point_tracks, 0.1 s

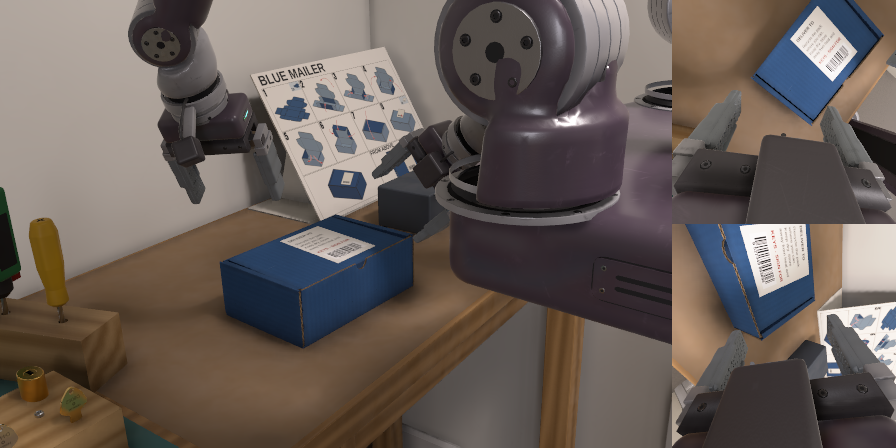R 93 -31 968, -51 48 72, -52 -83 18, 94. L -122 -44 863, 21 68 70, 96 -3 -26, 94. Base. Camera 1300, -5 -94 -35
0: (459.5, 151.9, 0.882)
1: (426.3, 235.4, 0.957)
2: (381.0, 166.1, 0.978)
10: (200.5, 108.0, 0.780)
11: (278.8, 184.6, 0.849)
12: (191.6, 188.8, 0.878)
base: (0.000, 0.000, 0.000)

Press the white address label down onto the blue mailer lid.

done
